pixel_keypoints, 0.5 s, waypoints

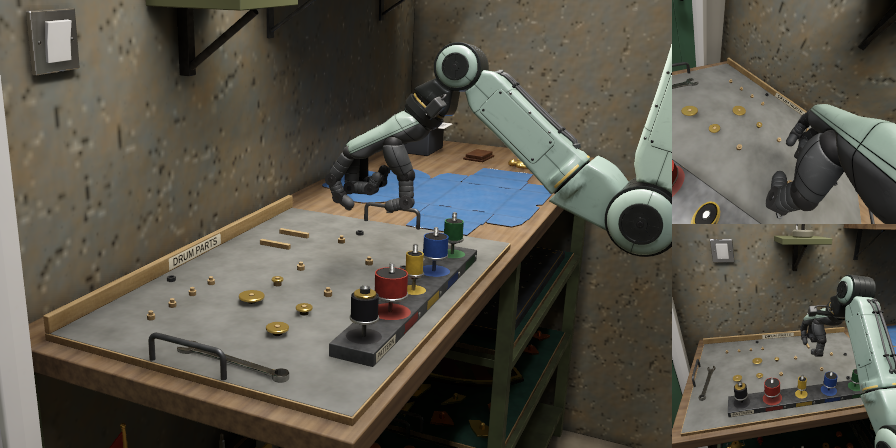R 54 -21 1303, -5 98 19, -93 -12 34, 31, tips 21 22 130, 21 92 134, 8 53 89, -13 48 80. Base. Camera 514, 1 -95 -31

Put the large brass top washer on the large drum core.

R429417436445534452415532442t500502499i501498497m500500500r500500500 B500500500
